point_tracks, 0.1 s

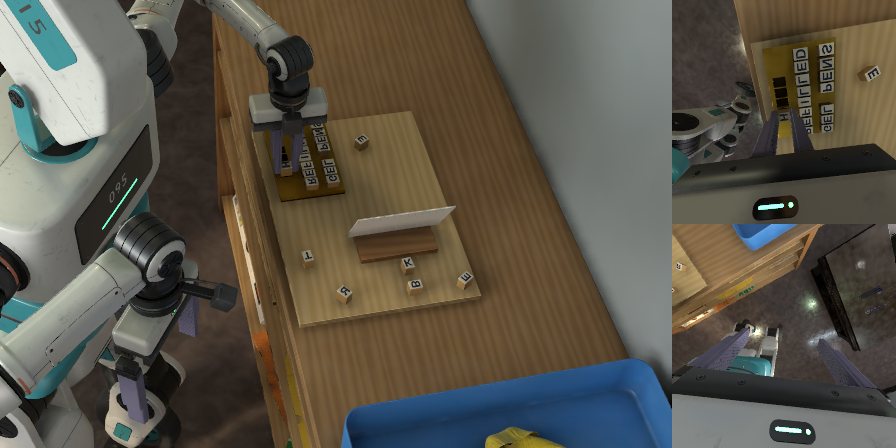R -220 185 1366, -7 62 78, -37 71 -60, 128. L -91 -109 1943, -6 62 78, 97 -14 19, 21. Base. Camera 1507, 7 -62 -78
0: (157.2, 316.1, 1.272)
1: (189.1, 323.3, 1.410)
2: (135.6, 415.3, 1.322)
10: (286.8, 116.8, 1.849)
11: (295.9, 161.5, 1.947)
12: (273.9, 164.4, 1.939)
base: (0.000, 0.000, 0.000)

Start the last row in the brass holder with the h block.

10: (286.7, 119.2, 1.854)
11: (290.2, 164.4, 1.949)
12: (279.5, 165.8, 1.946)
